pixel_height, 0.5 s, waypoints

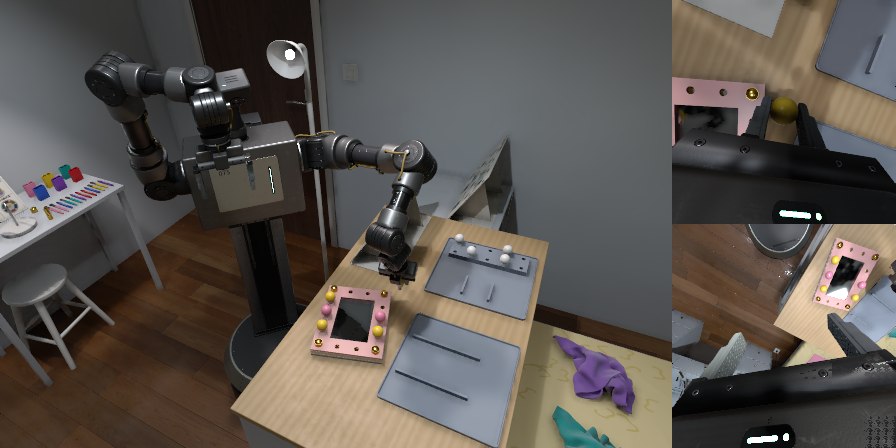R -307 548 933, 0 100 0, 96 0 27, 110. L 149 970 1015, 15 89 43, 94 1 -34, 33. Base. Camera 1100, -4 59 81, 100 6 0

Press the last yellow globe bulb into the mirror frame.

R228188552 L382287118503484498490 B500500500
